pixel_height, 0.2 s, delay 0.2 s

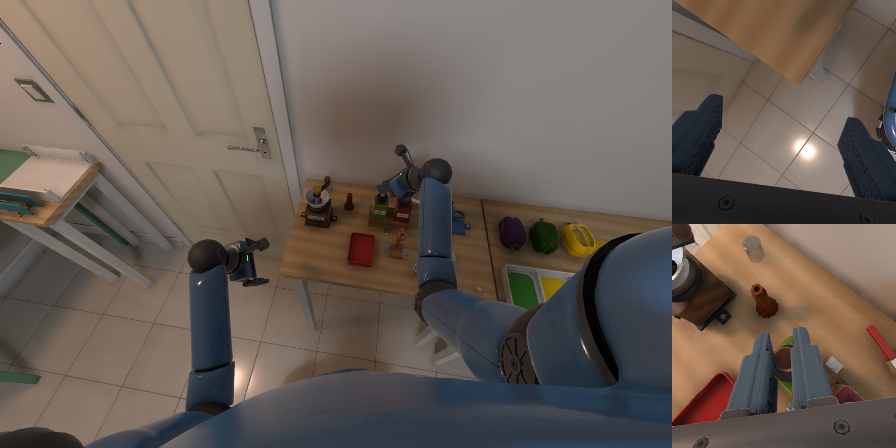R 154 677 598, -43 76 48, 74 0 67, 17. L -220 731 350, 24 90 36, 24 30 -92, 94. Base. Camera 864, 0 83 56, 100 0 0

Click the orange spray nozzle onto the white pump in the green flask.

R382187181500500500493
